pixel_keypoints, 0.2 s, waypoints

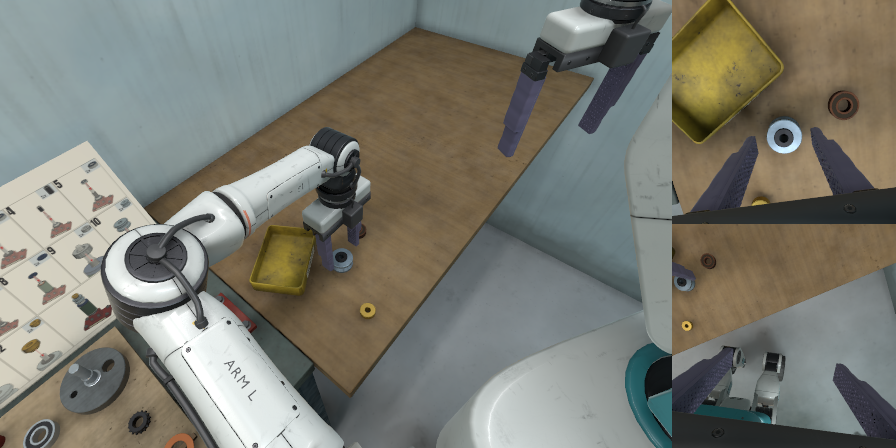R 308 -130 521, 5 62 78, 95 -28 16, 128. L 10 56 739, 5 63 78, 66 -60 44, 68. Base. Camera 658, -6 -62 -78

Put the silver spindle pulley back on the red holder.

L502498536 B500500500
